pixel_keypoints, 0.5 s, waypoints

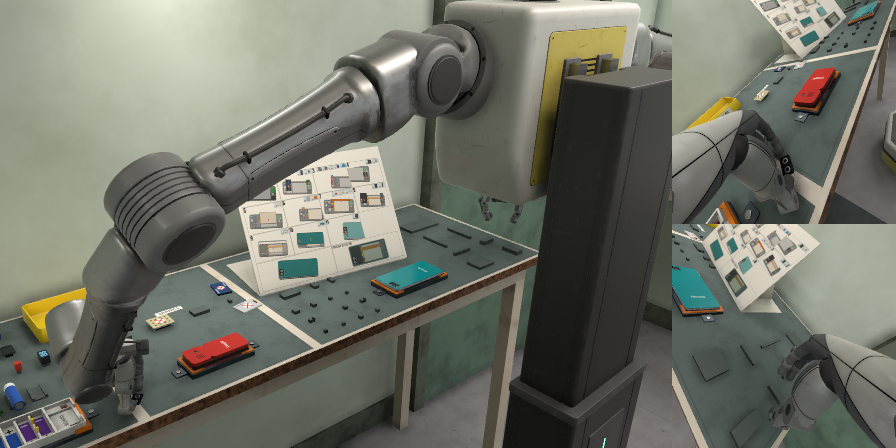R 438 -20 1707, -1 93 37, -90 -17 41, 48, tips 13 19 134, 26 83 136, 7 82 136, -11 44 71. L -344 300 1106, 10 92 38, 7 37 -92, 21, tips 16 -25 122, 17 -76 123, 6 -47 81, -11 -43 71. Base. Camera 697, 2 -93 -37

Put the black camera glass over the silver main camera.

R668423500677490499649484501t500500500i500500500m500499500r500500500 L284669500299766505302750495t502492501i501507501m500500500r500500500 B500500500
